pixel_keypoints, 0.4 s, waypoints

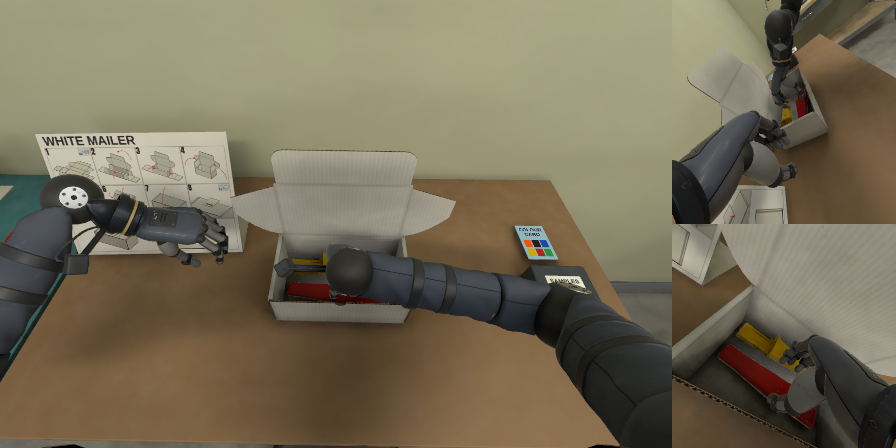R -4 124 671, -6 67 74, 1 -74 68, 54, tips 15 14 125, 21 79 125, 4 88 127, -12 79 122, -28 82 109. L -249 68 593, 16 59 79, -97 22 3, 30, tips 15 -24 125, 21 -69 125, 4 -69 125, -13 -70 122, -28 -72 109. Base. Head 0 52. Camera 1482, 0 -61 -79

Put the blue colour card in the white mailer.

R523497378515578402518535399t500500500i500501500m500492499r500500500l500500500 L334496497358555497383547497t500500499m500500500r500501500l500500500 B500500500 E501499
